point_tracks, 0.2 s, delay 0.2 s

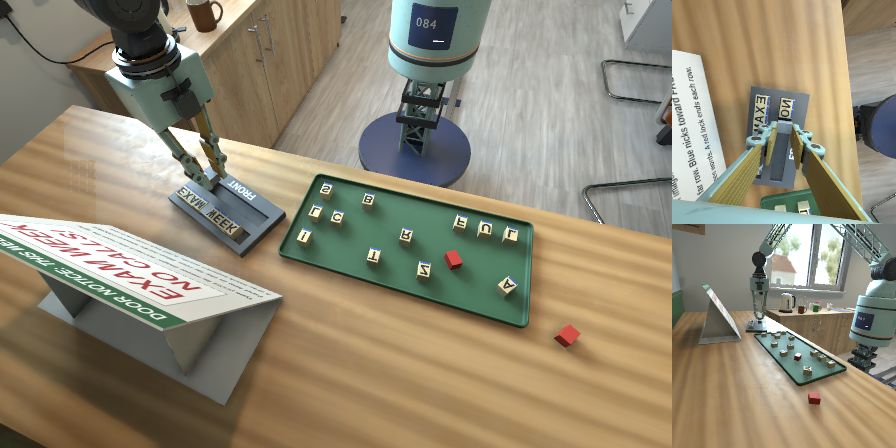R -260 -106 710, 6 56 83, 62 -67 41, 27. Camera 592, -5 -56 -83
0: (184.4, 125.4, 0.610)
1: (200.0, 178.6, 0.700)
2: (217.6, 164.9, 0.719)

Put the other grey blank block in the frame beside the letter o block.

0: (185.7, 126.9, 0.614)
1: (202.5, 178.1, 0.705)
2: (216.4, 167.3, 0.720)
